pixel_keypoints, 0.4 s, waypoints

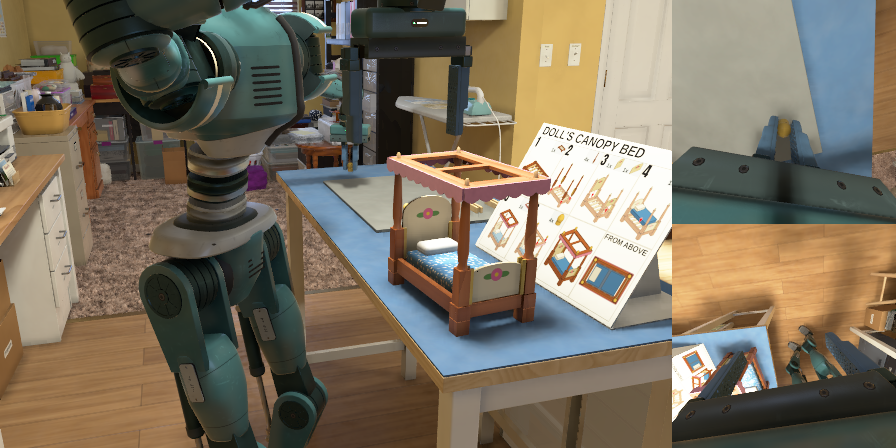R 75 -104 663, 1 95 30, -93 12 -34, 110. L 42 -171 1812, 1 95 31, -97 -7 24, 18. Base. Camera 462, -1 -95 -30

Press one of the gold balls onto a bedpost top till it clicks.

R571179500 L542327422538393423545393425 B500500500
